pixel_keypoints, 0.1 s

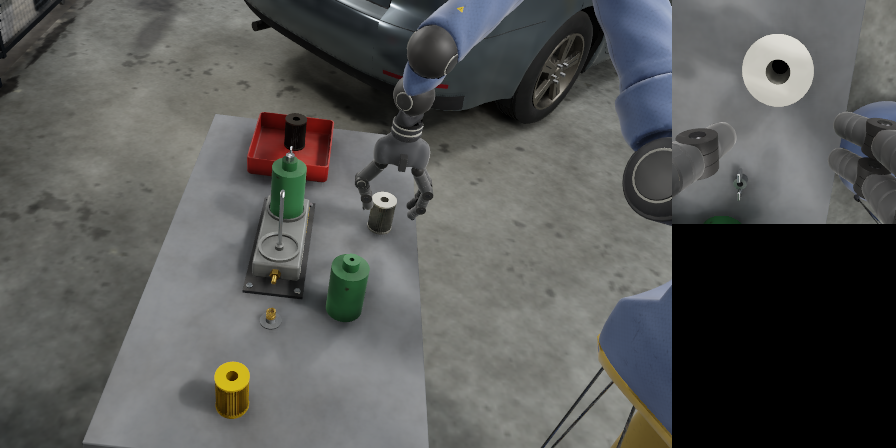R 117 -43 1329, -11 75 65, 99 11 4, 72, tips 0 -48 176, 15 47 178, -15 47 178. Base. Camera 928, 10 -75 -65

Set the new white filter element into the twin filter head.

R562391505530456505574463505t500500500i500500499m500500500 B500500500
